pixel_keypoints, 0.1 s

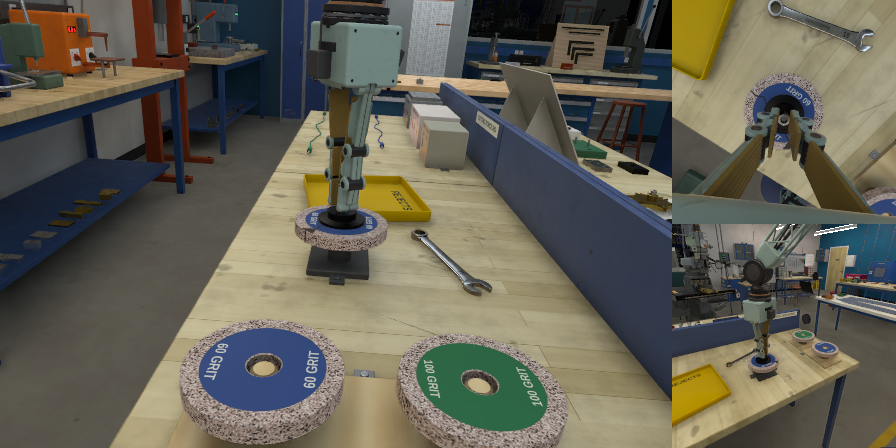R 12 -48 736, -6 92 38, 45 36 -82, 17. Base. Camera 358, 6 -92 -38

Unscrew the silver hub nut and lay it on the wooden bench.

R512330498504445489510452507 B500500500
